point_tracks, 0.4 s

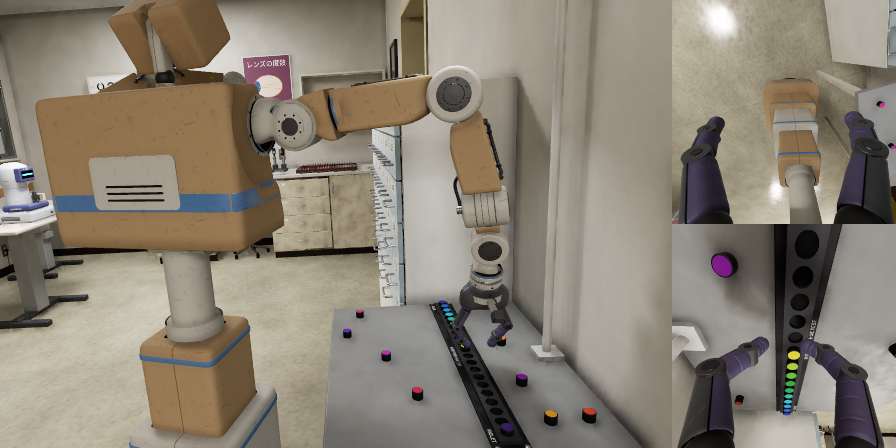R 296 242 938, 7 89 46, -100 5 4, 33, tips 0 -25 146, 0 25 147. L -267 -100 1371, 6 97 22, 96 1 -29, 126, tips 0 75 146, 0 -74 147. Base. Camera 523, -6 -97 -22
0: (483.3, 292.6, 0.883)
1: (491.5, 339.7, 0.937)
2: (465.7, 340.8, 0.939)
3: (0.000, -0.025, 0.146)
4: (0.000, 0.025, 0.147)
10: (242.2, 149.5, 1.345)
11: (268.6, 189.4, 1.350)
12: (224.9, 190.0, 1.393)
13: (0.000, 0.075, 0.146)
14: (0.000, -0.074, 0.147)
base: (0.000, 0.000, 0.000)

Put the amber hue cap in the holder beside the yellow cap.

0: (517.8, 306.6, 0.802)
1: (527.6, 362.9, 0.842)
2: (498.8, 364.0, 0.844)
10: (242.5, 149.5, 1.344)
11: (268.8, 189.4, 1.350)
12: (225.1, 190.0, 1.392)
